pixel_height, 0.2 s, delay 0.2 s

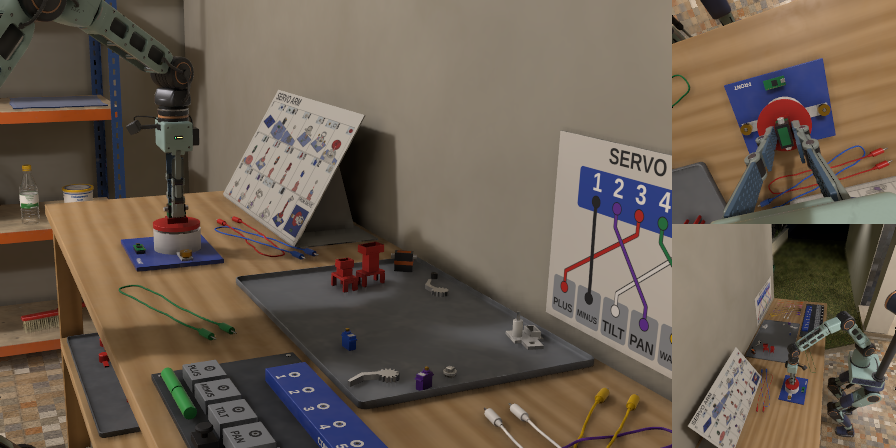R -336 432 1789, 0 100 0, -38 0 93, 29. Base. Camera 540, 0 25 97, 100 -1 0

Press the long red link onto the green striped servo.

R185187149498510502500
